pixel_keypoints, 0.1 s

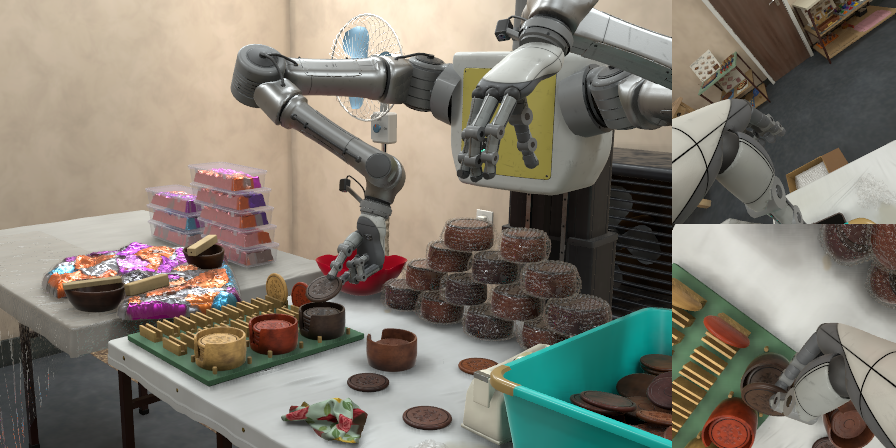R -1 109 1609, -65 62 -45, 38 77 51, 0, tips 17 40 134, 19 58 136, 7 48 68, -11 47 60. L 200 -75 991, 0 98 21, 70 -15 70, 104, tips 9 10 133, 25 -112 135, 6 -113 135, -11 -113 131. Base. Camera 560, 0 -98 -21

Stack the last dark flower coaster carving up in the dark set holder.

R535529499495578499499592500t501514495i502485494m500500500r500500500 L665258500 B500500500
